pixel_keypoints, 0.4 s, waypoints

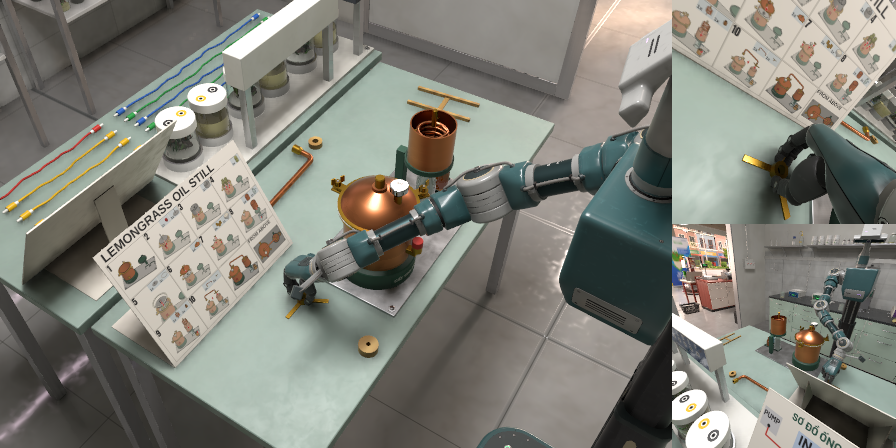R -77 163 1542, 1 69 73, -73 -49 48, 18, tips 16 29 124, 24 61 126, 7 63 125, -10 41 63, -21 39 57. Base. Camera 1250, -1 -69 -73

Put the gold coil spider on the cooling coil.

R462550495468605497461597493t500510497i499496499m500496499r500500496l500500497 B500500500
